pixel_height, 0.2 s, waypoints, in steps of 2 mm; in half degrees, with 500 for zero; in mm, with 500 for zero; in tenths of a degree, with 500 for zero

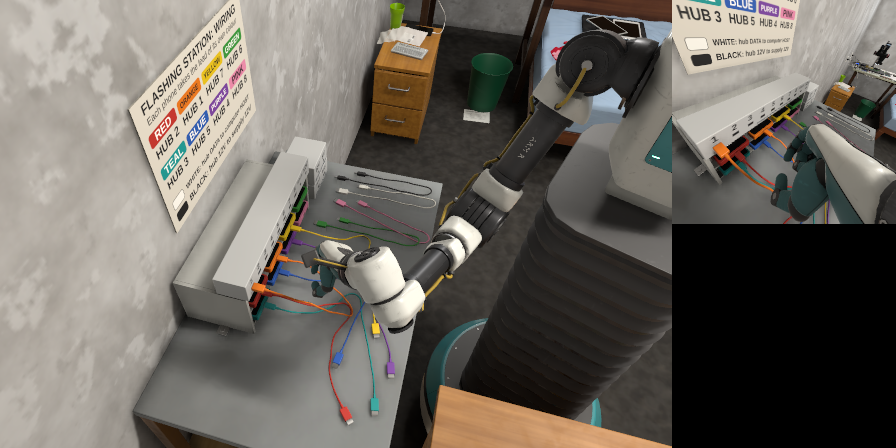R -44 803 539, -45 89 -3, -6 0 100, 9, tips 17 30 107, 18 64 108, 6 43 74, -10 41 64, -21 39 58. Base. Camera 1768, 0 76 65, 100 0 0

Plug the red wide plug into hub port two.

R317286484500474501502t500499499i500501500m500500500r500500500l500500502 B500500500
